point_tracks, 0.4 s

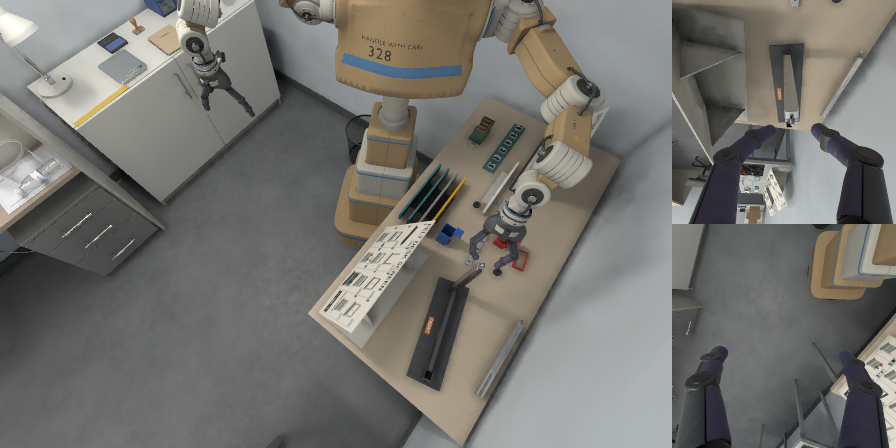R -328 -350 961, 6 41 91, 97 18 -14, 126, tips 0 -74 146, 0 74 147. L 394 91 838, -13 71 69, 90 38 -21, 40, tips 0 40 146, 0 -17 147. Base. Camera 1149, -5 -41 -91
0: (211.6, 76.0, 0.851)
1: (206.0, 105.7, 0.971)
2: (250.1, 111.8, 0.951)
3: (0.000, -0.074, 0.146)
4: (0.000, 0.074, 0.147)
10: (505.1, 225.4, 0.755)
11: (493.6, 261.5, 0.832)
12: (471.2, 252.5, 0.845)
13: (0.000, 0.040, 0.146)
14: (0.000, -0.017, 0.147)
base: (0.000, 0.000, 0.000)

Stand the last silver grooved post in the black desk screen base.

0: (212.0, 75.7, 0.851)
1: (206.2, 105.5, 0.970)
2: (250.4, 111.6, 0.950)
10: (512.6, 212.8, 0.750)
11: (500.2, 250.2, 0.827)
12: (477.6, 241.3, 0.840)
13: (0.000, 0.041, 0.146)
